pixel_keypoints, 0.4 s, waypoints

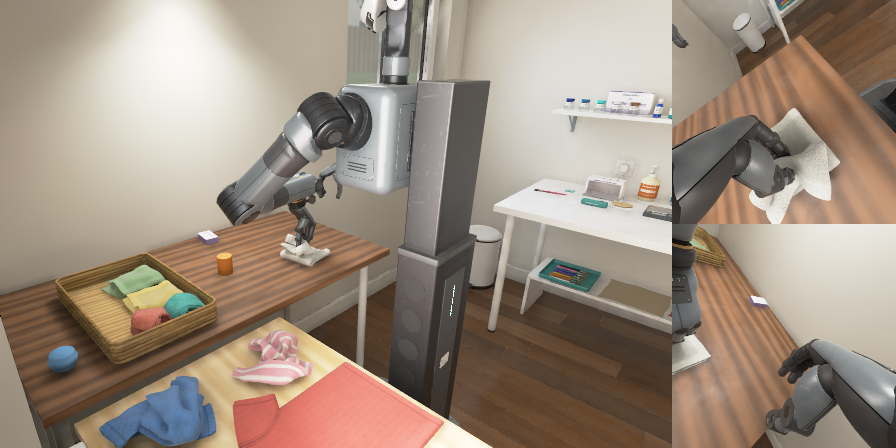R -24 -114 1612, -2 94 35, -96 -12 27, 50, tips 16 14 124, 27 80 125, 6 80 125, -16 80 121. L -122 68 1433, -26 97 -1, -50 -14 -85, 4, tips 17 -38 123, 24 -58 124, 6 -58 124, -13 -53 121. Base. Camera 1378, 2 -93 -36

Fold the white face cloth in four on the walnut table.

R493409500502456499483453501t500500500i500500500m500499500r500500500 L475484512464533512467534506t501489497i499506498m500503498r500500500 B500500500
